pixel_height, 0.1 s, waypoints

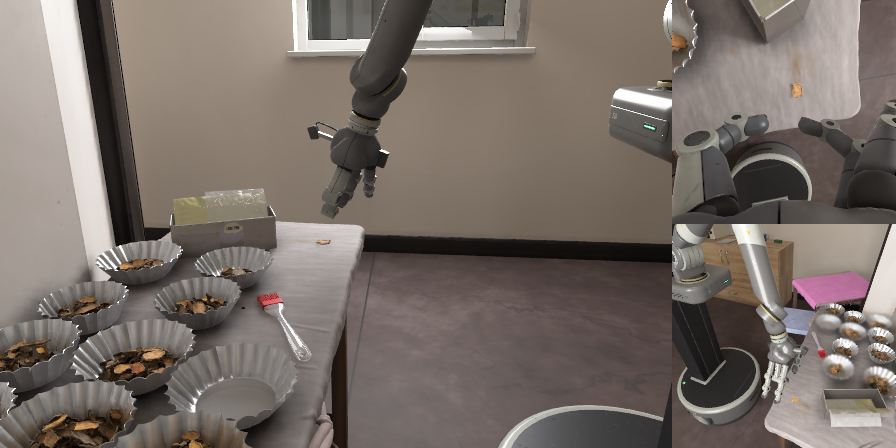R -3 310 1023, -29 95 15, 35 -4 94, 36, tips 0 -31 158, 30 125 157, 0 28 160, -30 124 158. Camera 401, 0 32 95, 100 1 0

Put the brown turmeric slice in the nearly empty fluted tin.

R336213073500500500501t500500501i500500500m500501500r500501499
